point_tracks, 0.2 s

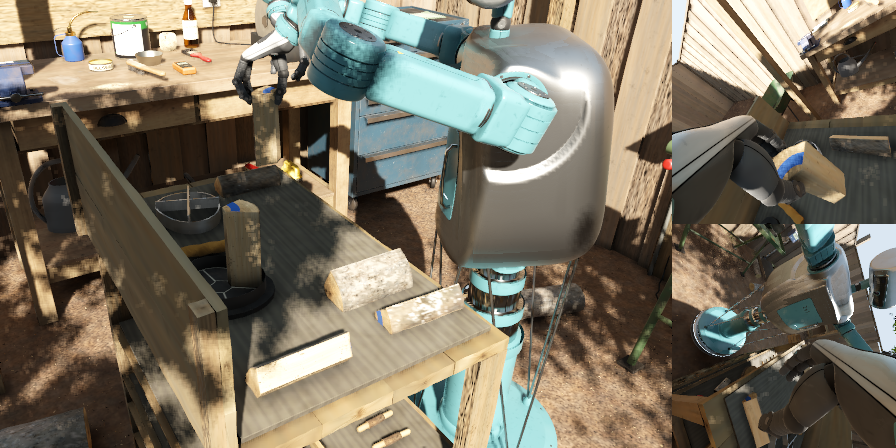R -125 -379 1486, -29 94 16, 78 33 -53, 61, tips 15 9 125, 21 84 125, 4 85 126. L -144 -252 1182, -4 88 48, 99 11 -12, 37, tips 15 -19 125, 21 -70 125, 4 -72 125. Base. Camera 620, 2 -88 -48
0: (298.4, 23.2, 1.467)
1: (273.1, 67.9, 1.508)
2: (296.8, 74.4, 1.465)
3: (0.015, 0.009, 0.125)
4: (0.021, 0.084, 0.125)
5: (0.004, 0.085, 0.126)
10: (261.2, 33.8, 1.124)
11: (276.6, 97.1, 1.179)
12: (248.5, 94.8, 1.185)
13: (0.015, -0.019, 0.125)
14: (0.021, -0.070, 0.125)
15: (0.004, -0.072, 0.125)
base: (0.000, 0.000, 0.000)

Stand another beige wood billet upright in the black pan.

0: (298.4, 23.3, 1.467)
1: (273.1, 68.0, 1.508)
2: (296.9, 74.4, 1.465)
3: (0.015, 0.008, 0.125)
4: (0.021, 0.084, 0.126)
10: (254.3, 26.9, 1.088)
11: (266.1, 92.7, 1.141)
12: (246.1, 89.9, 1.152)
13: (0.016, -0.042, 0.119)
14: (0.020, -0.056, 0.122)
15: (0.005, -0.063, 0.122)
